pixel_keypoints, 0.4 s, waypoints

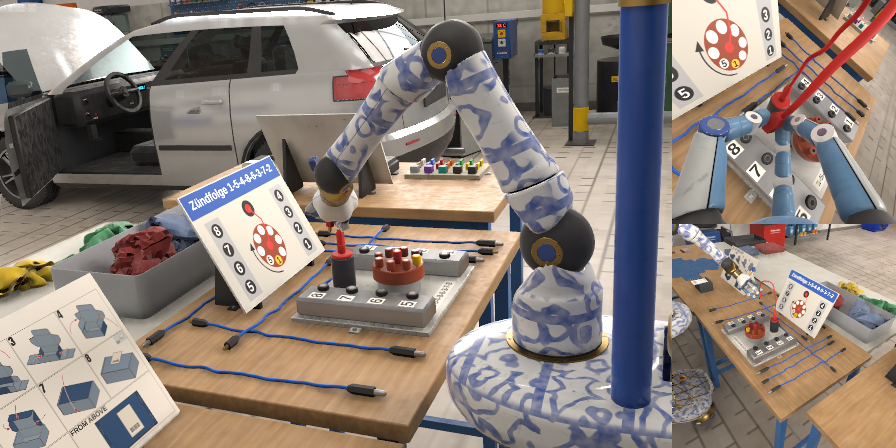R 0 -15 1565, 1 30 95, 100 2 -2, 8, tips 0 -26 145, 4 1 146, -6 1 146. Base. Camera 1496, -9 -95 -30

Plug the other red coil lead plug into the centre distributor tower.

R555468532546487532564483531t500522490i471485475m528485476 B500500500
